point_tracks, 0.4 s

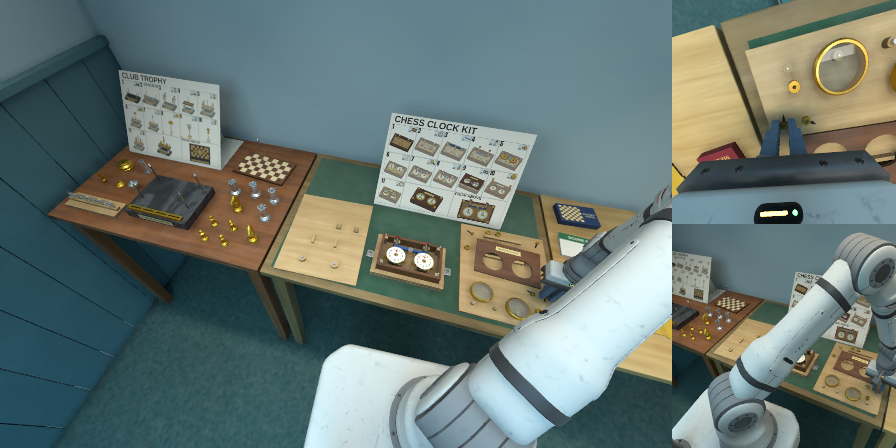R 577 195 788, 0 61 79, -91 -33 25, 11. Base. Camera 764, 0 -61 -79
0: (575.6, 273.9, 0.693)
1: (552.9, 296.8, 0.785)
2: (540.4, 292.3, 0.792)
base: (0.000, 0.000, 0.000)

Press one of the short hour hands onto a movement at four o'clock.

0: (578.5, 271.4, 0.684)
1: (552.8, 294.1, 0.777)
2: (544.7, 291.3, 0.782)
